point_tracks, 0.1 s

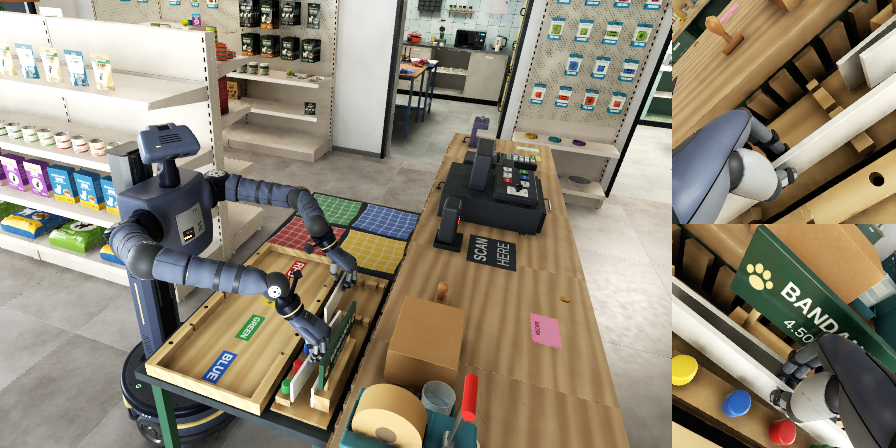R -55 336 1140, -5 87 49, 95 19 -23, 2, tips 16 39 124, 22 56 125, 5 55 125, -12 53 121, -27 51 109. L 20 205 1416, -6 87 48, -92 -23 31, 2, tips 15 -37 124, 19 -54 126, 5 -54 124, -14 -53 122, -27 -51 109. Base. Camera 929, 5 -87 -49
0: (315.5, 315.0, 1.081)
1: (310.3, 348.6, 1.142)
2: (318.0, 350.7, 1.137)
3: (0.016, 0.039, 0.124)
4: (0.022, 0.056, 0.125)
5: (0.005, 0.055, 0.125)
6: (-0.012, 0.053, 0.121)
7: (-0.027, 0.051, 0.109)
10: (343.3, 254.8, 1.358)
11: (337.8, 284.4, 1.419)
12: (344.0, 286.2, 1.412)
13: (0.015, -0.037, 0.124)
14: (0.019, -0.054, 0.126)
15: (0.005, -0.054, 0.124)
16: (-0.014, -0.053, 0.122)
17: (-0.027, -0.051, 0.109)
base: (0.000, 0.000, 0.000)

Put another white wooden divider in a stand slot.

0: (315.0, 309.0, 1.071)
1: (310.0, 343.3, 1.132)
2: (317.2, 345.2, 1.127)
3: (0.020, 0.076, 0.103)
4: (0.019, 0.034, 0.114)
5: (0.005, 0.044, 0.119)
6: (-0.012, 0.049, 0.119)
7: (-0.025, 0.051, 0.108)
10: (343.0, 249.1, 1.348)
11: (337.8, 279.1, 1.409)
12: (343.5, 280.8, 1.403)
13: (0.020, -0.075, 0.103)
14: (0.020, -0.032, 0.115)
15: (0.005, -0.046, 0.120)
16: (-0.012, -0.045, 0.119)
17: (-0.026, -0.049, 0.109)
